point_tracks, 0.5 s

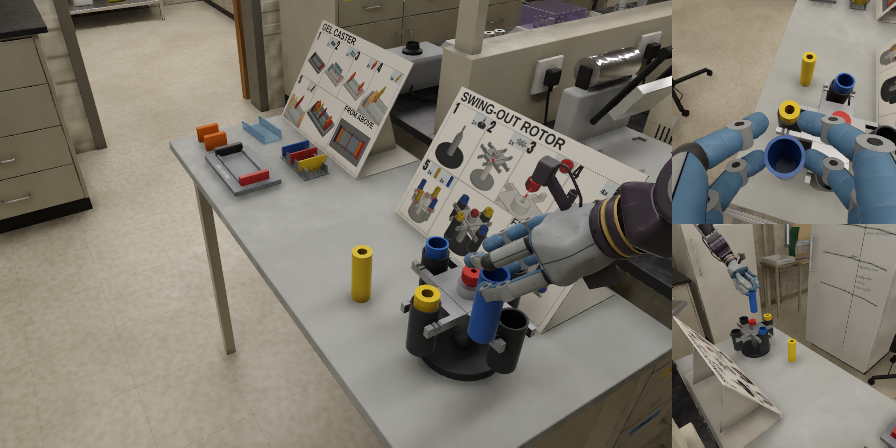R 186 49 641, -51 28 81, 70 -42 58, 23, tips 18 -20 147, 18 19 147, -18 23 147, -18 -23 147. Base. Camera 680, 0 -81 -58
0: (580.3, 237.8, 0.544)
1: (481.7, 272.3, 0.629)
2: (500.6, 255.7, 0.654)
3: (0.018, -0.020, 0.147)
4: (0.018, 0.019, 0.147)
5: (-0.018, 0.023, 0.147)
6: (-0.018, -0.023, 0.147)
base: (0.000, 0.000, 0.000)

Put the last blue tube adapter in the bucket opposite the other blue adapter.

0: (602.4, 221.7, 0.566)
1: (512.1, 247.5, 0.666)
2: (536.6, 236.7, 0.684)
3: (0.018, -0.019, 0.147)
5: (-0.018, 0.006, 0.141)
6: (-0.018, -0.006, 0.141)
